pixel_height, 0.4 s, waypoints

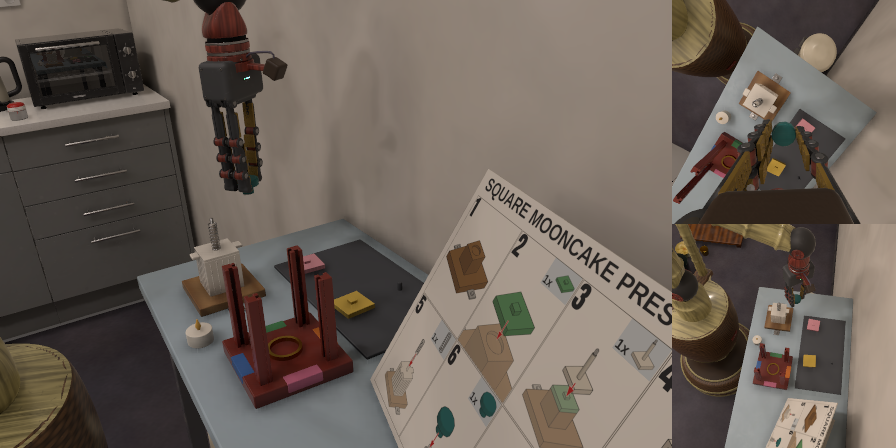R -164 291 875, 0 100 0, 44 0 90, 36. Camera 486, -3 41 91, 100 7 0

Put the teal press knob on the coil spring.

R210188182500473500494
